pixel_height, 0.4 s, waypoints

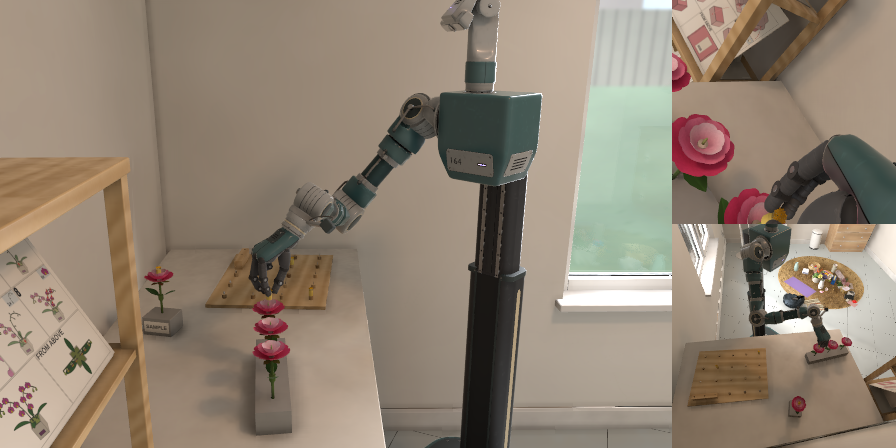R -150 526 1279, -9 100 1, -85 -8 -52, 5, tips 15 35 124, 24 54 126, 6 57 125, -10 43 56, -22 42 51. Base. Camera 727, 0 28 96, 100 0 0

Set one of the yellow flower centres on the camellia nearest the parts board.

R269291193500500503495t501510496i499494498m499494497r500500500l500500500 B500500500
